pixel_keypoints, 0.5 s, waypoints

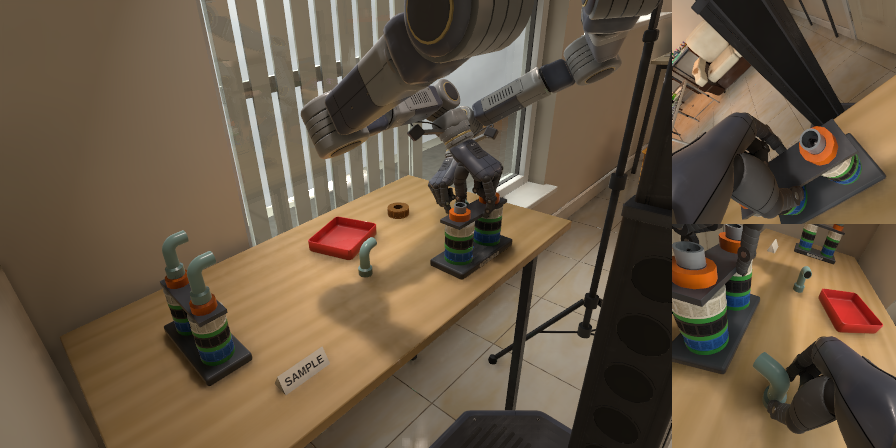R 304 -31 1088, 27 95 15, -85 31 -42, 9, tips 16 29 125, 15 61 125, 7 45 63, -10 43 57, -21 41 51. L 290 -33 901, 9 88 46, -62 -31 72, 27, tips 15 -18 125, 15 -74 125, 6 -45 62, -10 -43 56, -22 -42 51. Base. Camera 534, -9 -88 -46

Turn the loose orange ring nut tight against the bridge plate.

R607412500621479498615482501t500508498i501492498m500500500r500499500l500500500 L640396503630474497643482508t499490499i501510499m500500500r500500500l500500500 B500500500
